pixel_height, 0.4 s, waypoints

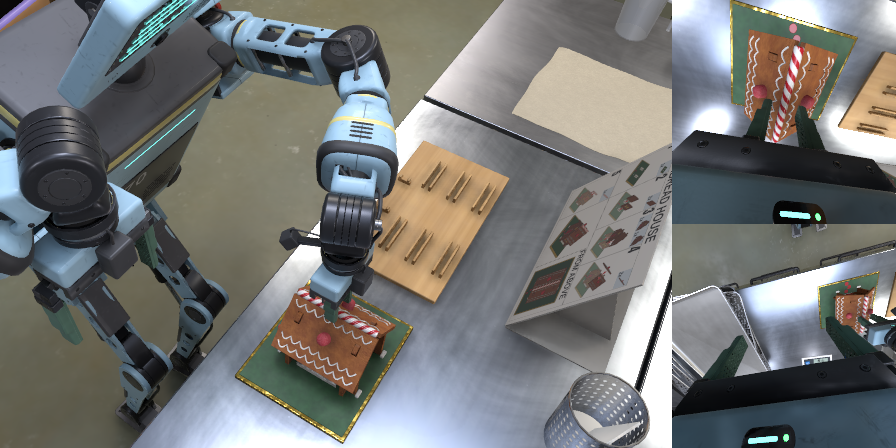R -210 618 402, 1 100 0, 52 0 86, 110. L 62 877 564, 1 100 -1, 52 0 86, 34. Base. Camera 1045, 5 77 64, 100 -7 0

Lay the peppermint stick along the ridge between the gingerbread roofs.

R110292427500500501500 L321261228500500500548 B500500500
